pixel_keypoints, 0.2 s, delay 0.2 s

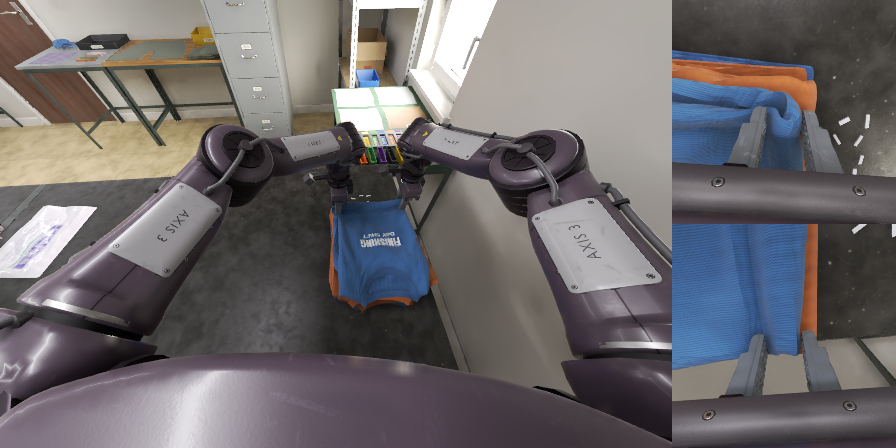R 226 -76 778, 0 56 83, -9 -83 55, 29. L 6 -60 766, 0 56 83, -8 -83 55, 29. Base. Head 4 54. Camera 688, 0 -58 -81

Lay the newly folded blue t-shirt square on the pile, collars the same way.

R572425509564470513561450515 L501431509500455514501476512 B500500500
